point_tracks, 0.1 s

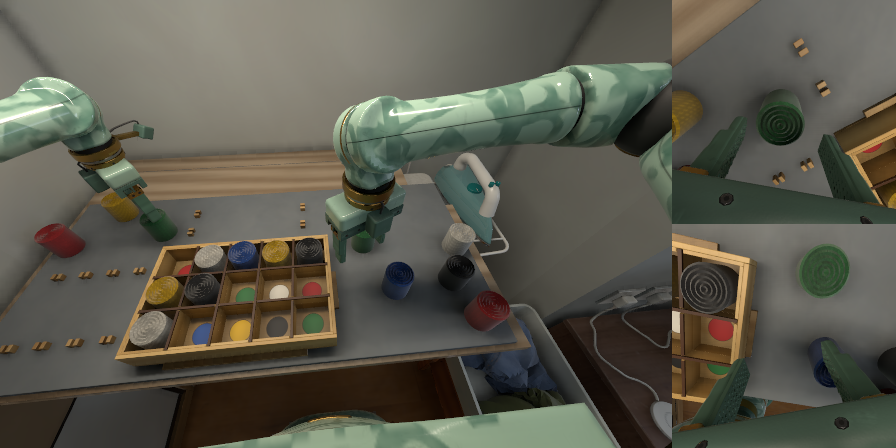R 44 37 441, 0 65 76, 86 -38 32, 72. L -410 -38 536, 0 65 76, 77 49 -41, 71. Base. Camera 492, 0 -65 -76
0: (365.7, 194.1, 0.350)
1: (337.2, 255.0, 0.427)
2: (380.4, 233.7, 0.456)
10: (105.5, 158.4, 0.445)
11: (154.4, 215.6, 0.517)
12: (135.2, 196.0, 0.555)
base: (0.000, 0.000, 0.000)

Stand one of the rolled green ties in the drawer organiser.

0: (365.6, 194.0, 0.350)
1: (337.2, 255.1, 0.426)
2: (380.5, 233.7, 0.456)
10: (108.1, 161.8, 0.452)
11: (155.7, 218.1, 0.524)
12: (136.8, 198.7, 0.562)
